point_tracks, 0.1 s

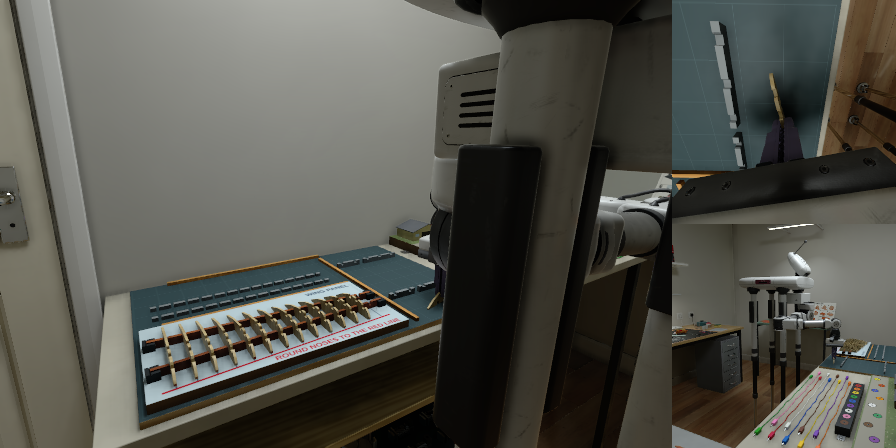R 246 154 835, 0 97 24, 70 17 -70, 4. Base. Camera 388, 0 -97 -24
0: (444.8, 239.8, 0.806)
1: (436.6, 288.1, 0.843)
2: (445.7, 291.1, 0.827)
base: (0.000, 0.000, 0.000)

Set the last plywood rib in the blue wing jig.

0: (443.3, 235.6, 0.803)
1: (435.9, 284.4, 0.839)
2: (443.5, 287.1, 0.824)
